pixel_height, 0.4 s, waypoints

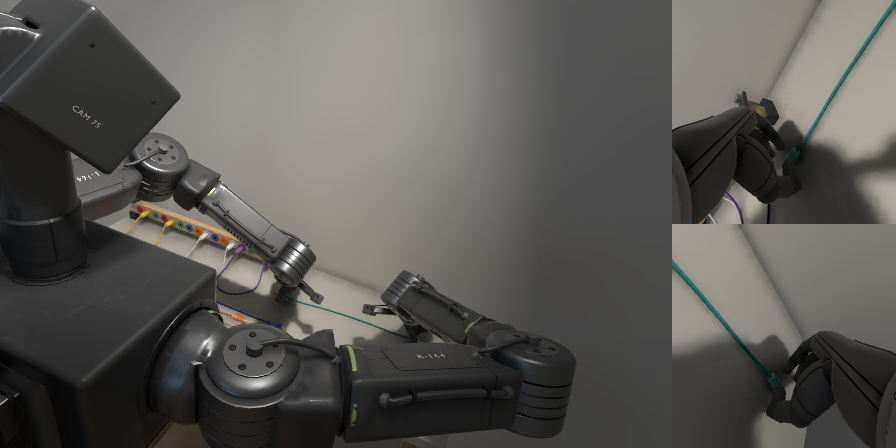R 281 637 664, 30 94 -13, 38 0 93, 9, tips 14 24 91, 15 54 92, 5 37 63, -8 34 55, -18 33 50. L -18 637 753, -31 94 10, -32 0 -95, 8, tips 15 -25 91, 15 -54 92, 6 -37 62, -8 -34 55, -18 -33 50. Base. Camera 647, 8 50 86, 99 -16 0

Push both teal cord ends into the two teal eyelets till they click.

R414343000500500500492t500504500i500492500m500500500r500500500l501500499 L282298000500499500493t500497500i501507500m500500500r500501500l500500499 B500500500
